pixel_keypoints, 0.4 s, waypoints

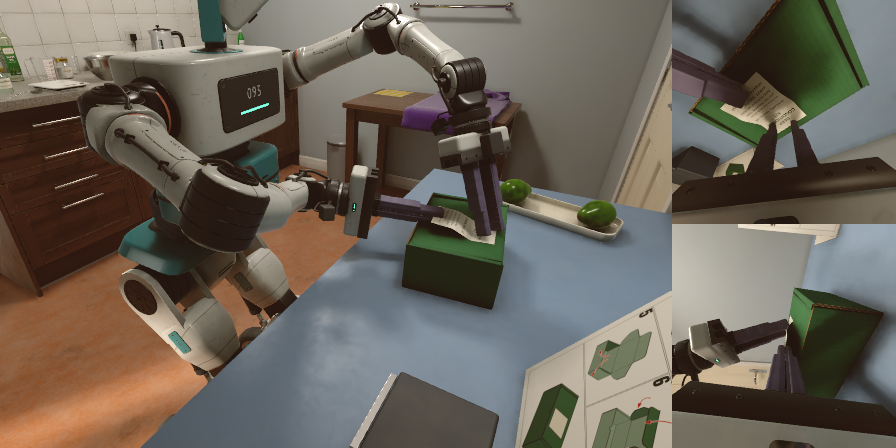R 186 -17 723, 98 17 -7, -11 85 51, 0. L 272 4 689, 22 97 11, 84 -25 49, 26. Base. Camera 438, 1 -88 -48

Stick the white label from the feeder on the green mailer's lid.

R535468500601472494596496505 L639406504659501505642511505 B500500500
